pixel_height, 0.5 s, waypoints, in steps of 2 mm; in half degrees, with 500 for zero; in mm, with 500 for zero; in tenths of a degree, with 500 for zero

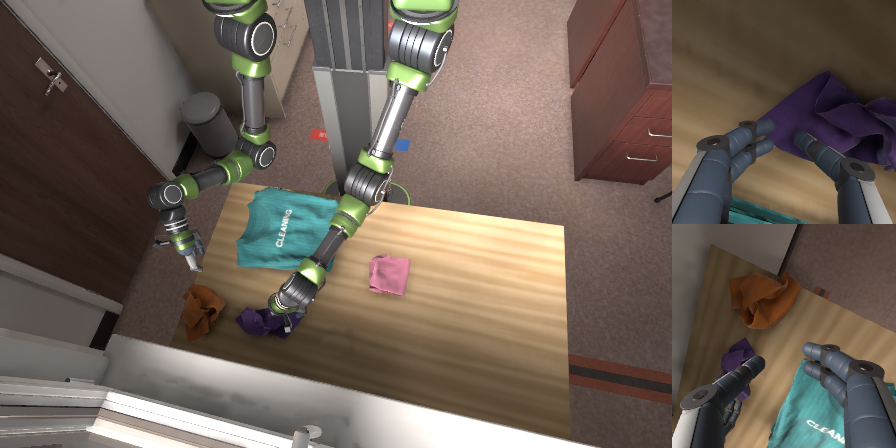R -542 1040 421, -4 98 -17, -31 15 94, 40, tips 0 -29 146, 12 28 147, -12 28 147. L -281 1207 291, 0 100 1, -99 0 -14, 21, tips 0 20 146, 12 -18 147, -12 -18 147. Base. Camera 2022, -10 89 44, 99 11 0

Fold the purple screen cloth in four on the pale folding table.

R197259491500500500499t500500500i500500500m500501500 L292313399499501500500t500500499i500500500m500500500 B500500500
